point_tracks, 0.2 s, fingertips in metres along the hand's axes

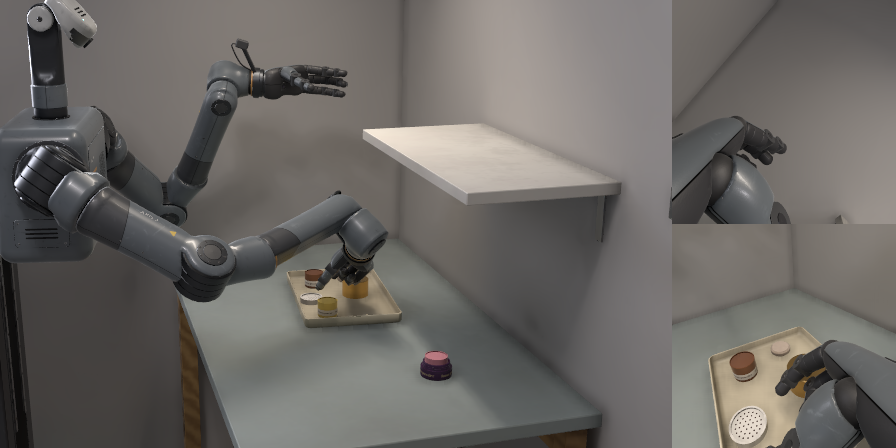R -11 118 2057, -57 66 49, 53 -16 83, 33, tips 16 12 124, 27 80 125, 6 44 75, -13 41 66. L -22 -302 2104, 82 27 -51, -57 27 -78, 96, tips 17 13 122, 29 -106 124, 6 -107 125, -18 -107 121. Camera 754, 0 -96 -28
0: (363.6, 242.1, 1.999)
1: (322.9, 281.9, 2.035)
2: (336.5, 276.6, 2.080)
3 thumb: (0.016, 0.012, 0.124)
4 index: (0.027, 0.080, 0.125)
5 middle: (0.006, 0.044, 0.075)
6 ring: (-0.013, 0.041, 0.066)
10: (280.1, 71.4, 2.165)
11: (308.5, 86.4, 2.059)
12: (339.8, 77.7, 2.149)
13 thumb: (0.017, 0.013, 0.122)
14 index: (0.029, -0.106, 0.124)
15 middle: (0.006, -0.107, 0.125)
16 ring: (-0.018, -0.107, 0.121)

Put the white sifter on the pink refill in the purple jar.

0: (356.0, 247.4, 2.018)
1: (315.9, 286.7, 2.054)
2: (329.5, 281.4, 2.099)
3 thumb: (0.017, 0.013, 0.124)
4 index: (0.026, 0.081, 0.125)
5 middle: (0.006, 0.044, 0.074)
6 ring: (-0.013, 0.040, 0.066)
10: (280.0, 71.4, 2.165)
11: (308.5, 86.4, 2.059)
12: (339.8, 77.6, 2.149)
